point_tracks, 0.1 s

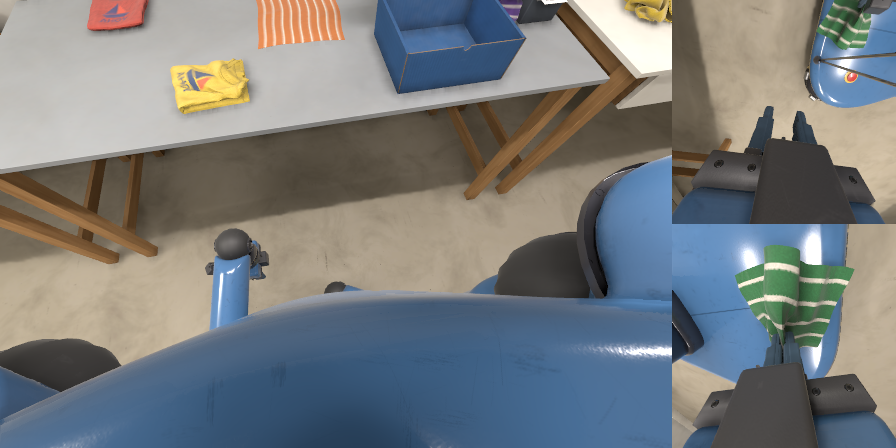R 12 345 983, 4 61 79, -20 -77 60, 6. L -227 136 807, 0 40 92, 17 90 -40, 30. Base. Camera 1369, 0 -40 -92
0: (337.0, 306.2, 0.888)
1: (339.0, 321.9, 0.975)
2: (337.5, 314.8, 0.991)
10: (246.6, 257.4, 0.697)
11: (259.1, 277.2, 0.797)
12: (258.2, 260.8, 0.817)
base: (0.000, 0.000, 0.000)

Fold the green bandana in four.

0: (336.6, 302.3, 0.869)
1: (338.8, 318.7, 0.956)
2: (337.3, 311.5, 0.972)
